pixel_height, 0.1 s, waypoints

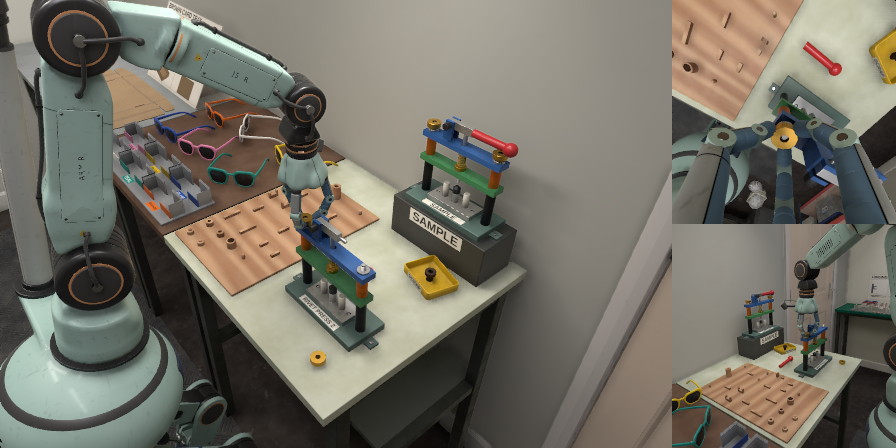R -61 626 827, 0 100 0, 69 0 -72, 24, tips 0 -19 146, 17 10 146, -17 11 146. Base. Camera 813, 0 61 79, 100 0 0

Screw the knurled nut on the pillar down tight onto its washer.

R304216188500521500498t500532480i463479468m536478469 B500500500
